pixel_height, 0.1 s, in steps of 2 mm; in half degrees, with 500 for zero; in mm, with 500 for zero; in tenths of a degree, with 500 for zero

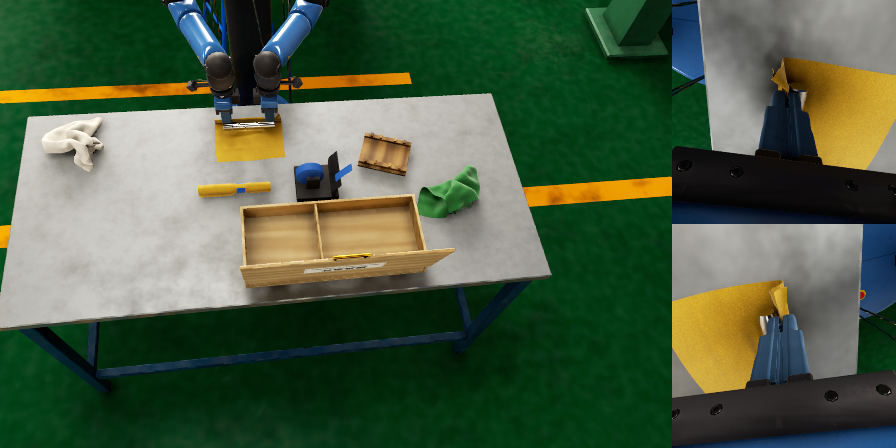R -232 1415 1133, 0 100 0, -11 0 99, 2. L -100 1415 1147, 0 100 0, 11 0 -99, 2. Base. Camera 2312, 7 88 48, 100 -8 0

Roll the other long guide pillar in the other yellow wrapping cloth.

R226119448500500500498 L269117449500500500498 B500500500
